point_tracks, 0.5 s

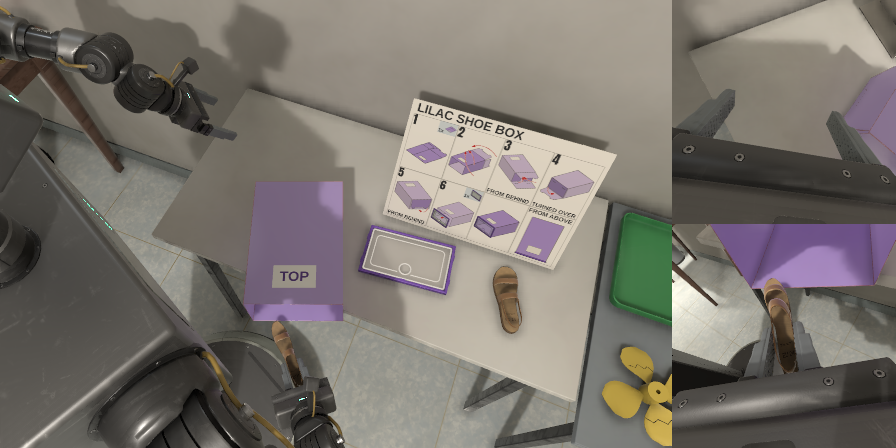R -88 296 970, -29 -44 85, 95 -26 19, 23. L -268 -248 1100, 58 9 81, 47 78 -42, 110. Base. Camera 1798, -1 -47 -88
0: (306.2, 412.2, 0.868)
1: (282.2, 370.2, 0.966)
2: (302.2, 363.5, 0.974)
10: (176.1, 101.2, 1.002)
11: (230.5, 135.9, 1.073)
12: (209.8, 97.9, 1.127)
base: (0.000, 0.000, 0.000)

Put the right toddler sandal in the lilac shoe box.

0: (283.8, 355.2, 0.926)
1: (270.9, 317.4, 1.027)
2: (288.5, 314.3, 1.032)
10: (176.2, 101.2, 1.003)
11: (230.5, 135.9, 1.073)
12: (209.8, 97.9, 1.127)
